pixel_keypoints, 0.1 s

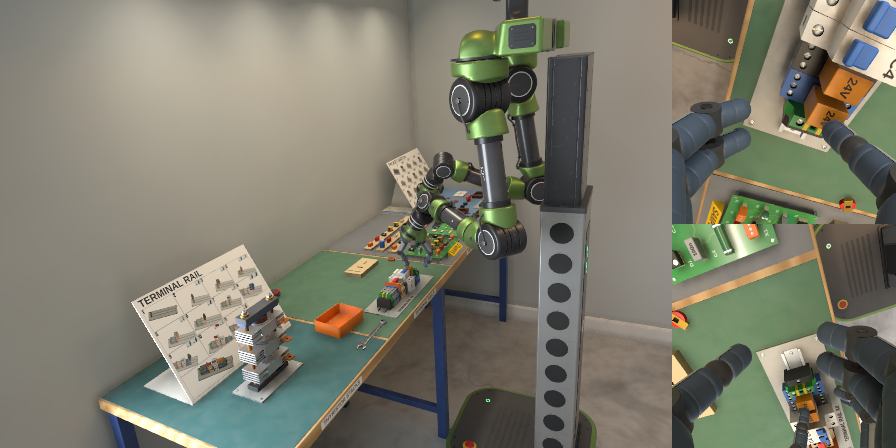R 349 -4 1849, 10 95 31, 70 15 -69, 45, tips 0 -31 146, 12 31 147, -12 30 147. L 286 133 1746, 18 88 44, -96 5 28, 49, tips 0 36 147, 12 -31 147, -12 -31 146. Base. Camera 779, -10 -95 -31

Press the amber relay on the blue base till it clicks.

R590451500584495500599499500t500500500i500501500m500499500 L575501496568545497590544495t500500499i500498500m500498500 B500500500
